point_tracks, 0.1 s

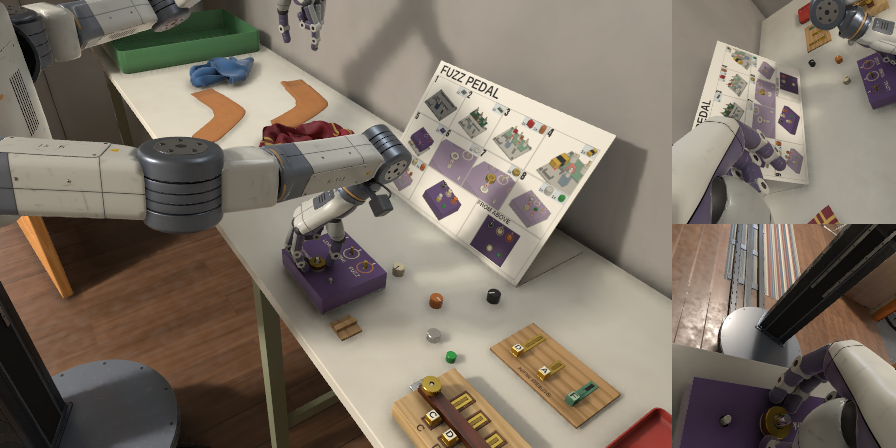R -33 63 871, -1 80 60, -99 6 -10, 27, tips 15 26 124, 24 68 126, 6 67 125, -10 40 66, -21 39 60. L -71 -370 1007, -1 80 60, -79 -38 49, 38, tips 15 -11 124, 15 -83 126, 7 -44 74, -10 -40 66, -21 -39 60. Base. Camera 627, 1 -80 -60
0: (315.4, 202.4, 0.799)
1: (329.5, 258.5, 0.873)
2: (302.6, 260.3, 0.869)
3: (0.015, 0.026, 0.124)
4: (0.024, 0.068, 0.126)
5: (0.006, 0.067, 0.125)
6: (-0.010, 0.040, 0.066)
7: (-0.021, 0.039, 0.060)
10: (297.5, -26.6, 0.935)
11: (288.9, 36.2, 1.021)
12: (310.4, 41.8, 0.993)
13: (0.015, -0.011, 0.124)
14: (0.015, -0.083, 0.126)
15: (0.007, -0.044, 0.074)
16: (-0.010, -0.040, 0.066)
17: (-0.021, -0.039, 0.060)
base: (0.000, 0.000, 0.000)

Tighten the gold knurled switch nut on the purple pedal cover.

0: (315.6, 202.3, 0.799)
1: (329.2, 258.7, 0.873)
2: (303.5, 259.9, 0.869)
3: (0.015, 0.028, 0.124)
4: (0.024, 0.065, 0.126)
5: (0.006, 0.065, 0.125)
10: (297.3, -26.7, 0.936)
11: (288.8, 36.2, 1.022)
12: (310.3, 41.7, 0.993)
13: (0.015, -0.011, 0.125)
14: (0.015, -0.083, 0.125)
17: (-0.021, -0.039, 0.059)
